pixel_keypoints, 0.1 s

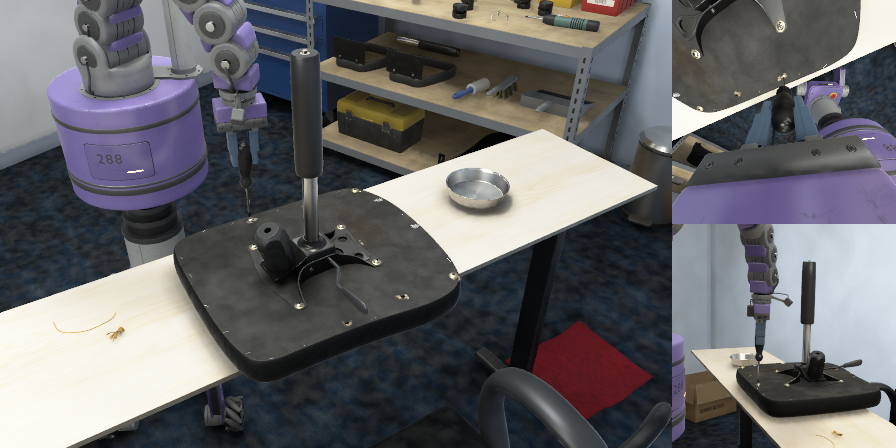R -183 -133 1274, 0 81 59, -96 17 -24, 29. Base. Camera 826, -1 -82 -57

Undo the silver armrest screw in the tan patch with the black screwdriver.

R401317499412399493403398505 B500500500
